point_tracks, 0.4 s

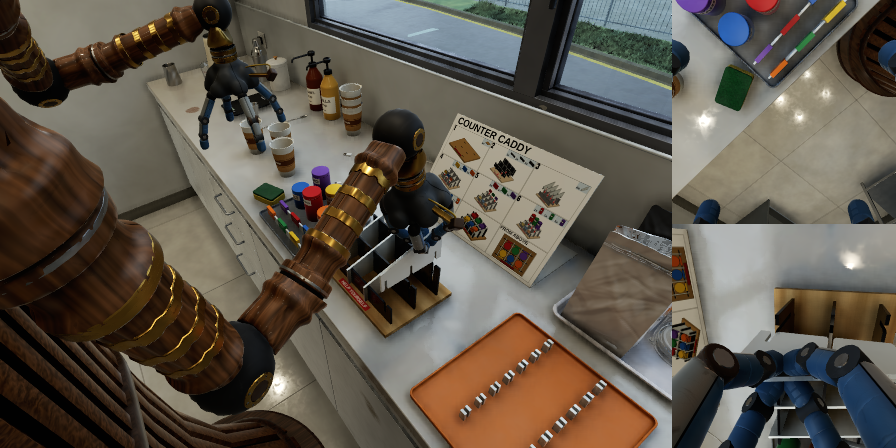R 186 33 821, 31 62 72, -93 6 35, 5, tips 0 -12 177, 11 -1 177, -1 13 177, -12 2 178. L -244 -251 1031, 9 76 65, 54 51 -67, 195, tips 0 110 179, 110 0 179, 0 -110 179, -110 0 179. Base. Camera 1641, -9 -75 -65
0: (413.8, 201.4, 0.734)
1: (429.2, 238.5, 0.816)
2: (417.0, 239.0, 0.825)
3: (0.000, -0.012, 0.177)
4: (0.011, -0.001, 0.177)
5: (-0.001, 0.013, 0.177)
6: (-0.012, 0.002, 0.178)
10: (231.3, 83.8, 0.954)
11: (259.7, 143.6, 0.959)
12: (228.9, 115.3, 1.104)
13: (0.000, 0.110, 0.179)
14: (0.110, 0.000, 0.179)
15: (0.000, -0.110, 0.179)
16: (-0.110, 0.000, 0.179)
base: (0.000, 0.000, 0.000)

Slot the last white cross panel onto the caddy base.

0: (415.6, 204.4, 0.738)
1: (428.5, 241.2, 0.822)
2: (418.9, 241.5, 0.828)
3: (-0.001, 0.003, 0.168)
4: (-0.009, 0.008, 0.164)
5: (0.003, -0.010, 0.162)
6: (0.013, -0.008, 0.160)
10: (231.2, 83.8, 0.954)
11: (259.6, 143.6, 0.959)
12: (228.8, 115.3, 1.104)
